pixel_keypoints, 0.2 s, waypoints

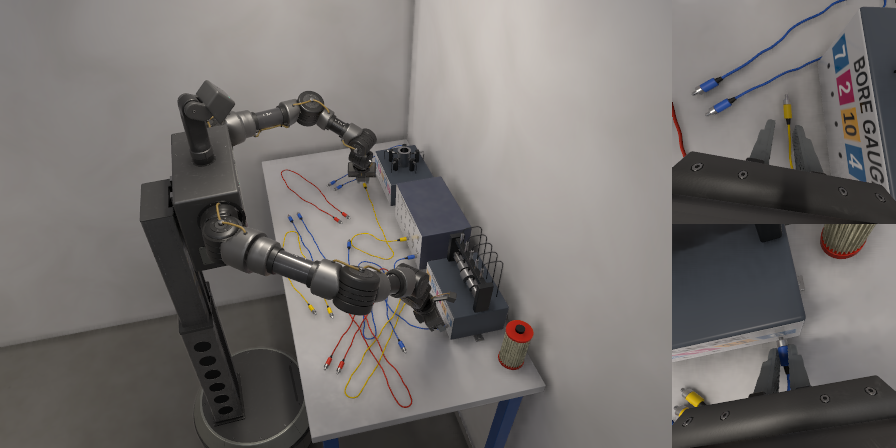R 327 317 1657, 48 58 66, 21 65 -73, 13. L 112 -182 2198, 9 35 93, 99 2 -10, 26. Base. Camera 1413, -4 -74 -67

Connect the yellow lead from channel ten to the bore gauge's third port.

R595622503609644499610651505 L526415501532434501521434501 B500500500
